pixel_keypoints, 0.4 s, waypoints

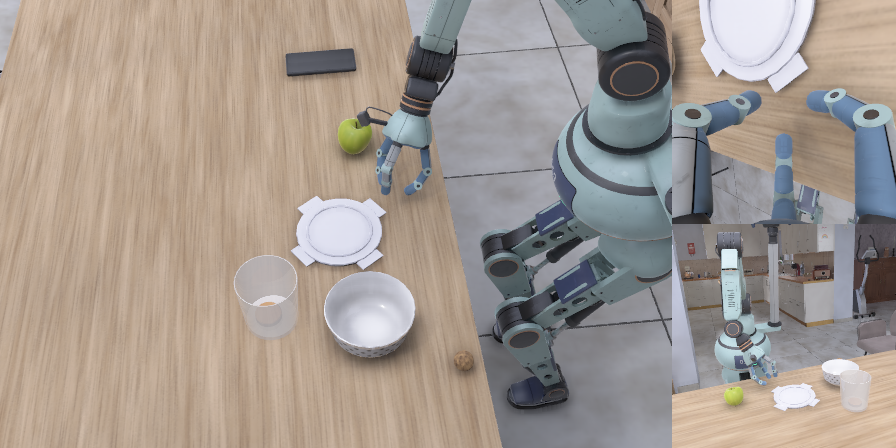R 111 -77 1657, -24 90 36, 45 -23 86, 47, tips 0 -32 147, 27 16 147, -27 16 146. Camera 2040, -4 -64 -77

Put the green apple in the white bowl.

R571299496534386482562383508t500475500i523513500m478512501
